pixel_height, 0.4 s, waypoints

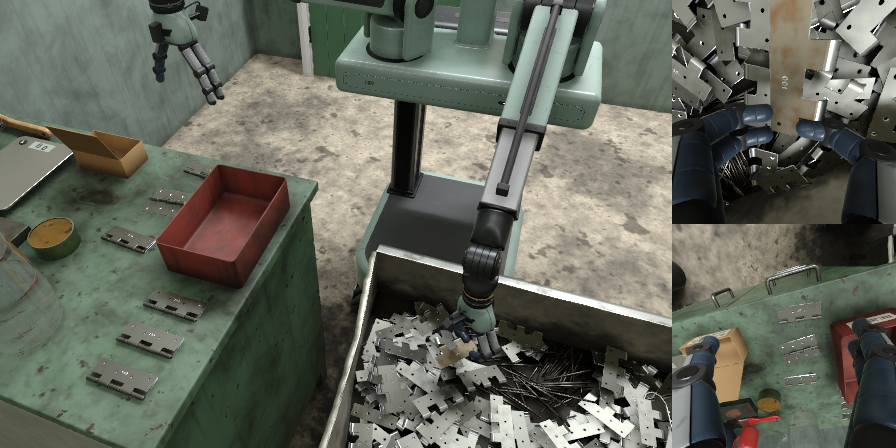R -311 493 889, -3 100 -2, 84 1 -54, 126, tips 0 -75 146, 12 74 147, -12 74 147. L 252 977 585, 3 99 -16, -47 16 87, 20, tips 0 19 128, 12 -17 131, -12 -17 131. Camera 1054, -3 71 71, 100 4 0

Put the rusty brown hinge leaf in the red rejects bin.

R186084561 L475330145500500500485t500493498i500509495m500509495
